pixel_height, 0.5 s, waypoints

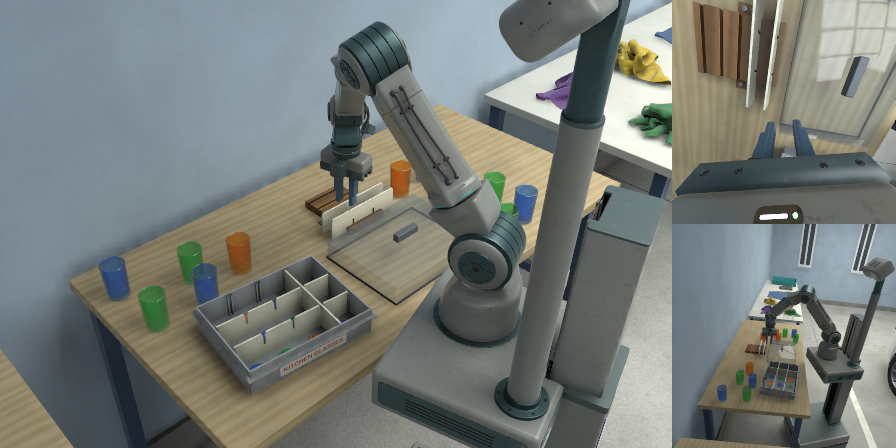R 15 931 1374, -1 100 -1, 85 0 -52, 24. Base. Camera 1076, -1 59 81, 100 1 0

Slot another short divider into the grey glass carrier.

R354179145501530500500 B500500500
